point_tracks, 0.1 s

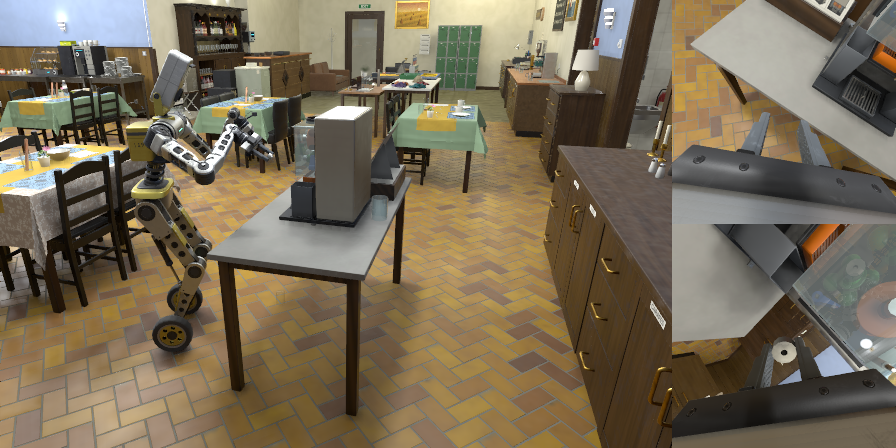R -313 -315 2182, 84 54 -5, 48 -70 52, 30. L -429 -464 2663, 64 68 35, 11 37 -92, 39. Base. Camera 856, 0 -93 -38
0: (246.1, 141.3, 2.188)
1: (264.5, 158.6, 2.169)
2: (270.5, 151.7, 2.195)
10: (244.2, 125.1, 2.620)
11: (258.9, 142.2, 2.635)
12: (259.3, 140.0, 2.690)
base: (0.000, 0.000, 0.000)

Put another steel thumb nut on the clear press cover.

0: (248.9, 134.0, 2.211)
1: (269.8, 145.2, 2.180)
2: (273.7, 140.7, 2.208)
10: (244.2, 125.0, 2.620)
11: (258.9, 142.2, 2.635)
12: (259.3, 140.0, 2.690)
